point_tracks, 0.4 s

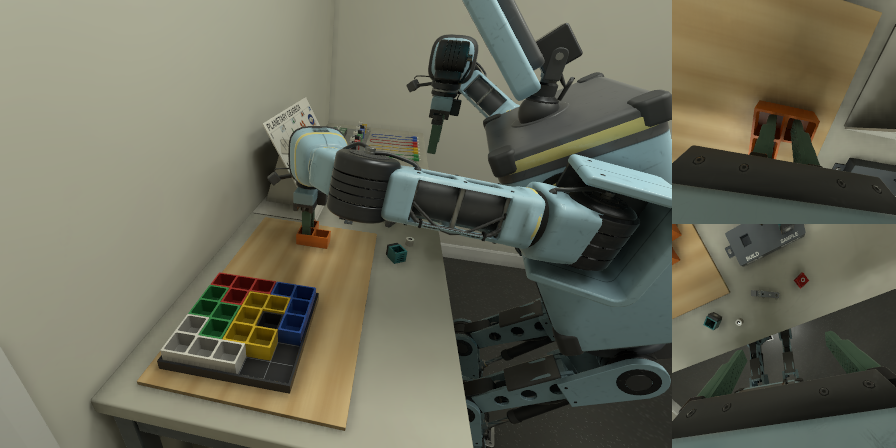R 262 -217 926, -6 87 49, 32 -45 83, 110. L -71 11 889, -7 87 49, 19 -47 86, 22. Base. Camera 1290, 6 -87 -49
0: (442.9, 94.4, 0.867)
1: (430.9, 148.3, 0.872)
2: (435.2, 135.9, 0.980)
10: (308.4, 183.8, 0.829)
11: (309.1, 223.3, 0.906)
12: (304.9, 231.1, 0.871)
base: (0.000, 0.000, 0.000)

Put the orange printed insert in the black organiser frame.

0: (443.0, 94.4, 0.867)
1: (430.9, 148.3, 0.872)
2: (435.3, 135.8, 0.980)
10: (308.4, 186.4, 0.833)
11: (308.1, 227.5, 0.900)
12: (306.1, 231.3, 0.883)
